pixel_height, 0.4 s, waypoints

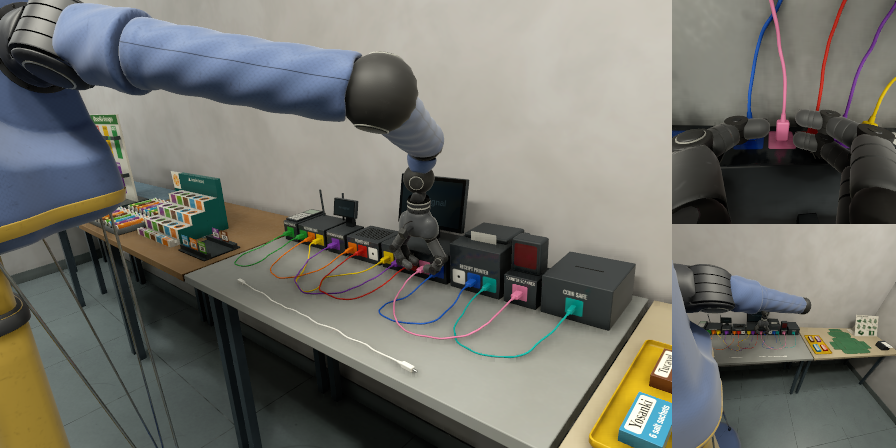R 178 527 1164, -2 99 13, -71 -10 69, 28, tips 0 -28 158, 15 22 160, -15 22 160. Base. Camera 570, -3 31 95, 100 9 0

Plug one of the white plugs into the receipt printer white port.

R409274071498548497496t500504501i500500500m500500500 B500500500
